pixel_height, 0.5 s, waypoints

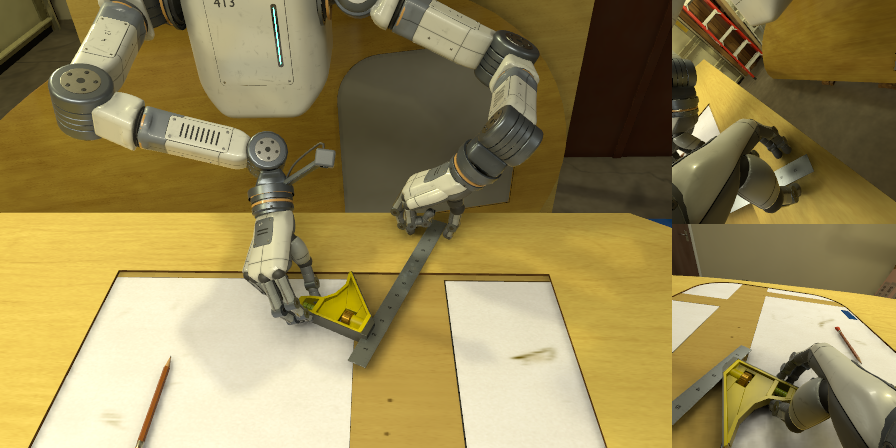R -68 564 462, 41 87 -28, -36 -13 -92, 23, tips 16 28 124, 23 67 124, 6 64 125, -10 43 56, -22 42 51. L 122 559 609, 5 100 -2, 91 -5 -41, 42, tips 15 -18 124, 24 -73 125, 6 -76 125, -10 -40 66, -21 -39 60. Camera 599, -3 67 75, 100 5 0

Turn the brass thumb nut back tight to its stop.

R308307028501501501486t505540480i498477490m499479490r500500500l500500500 L428218065499490505502t500501500i500498500m501499500r500500500l500500500
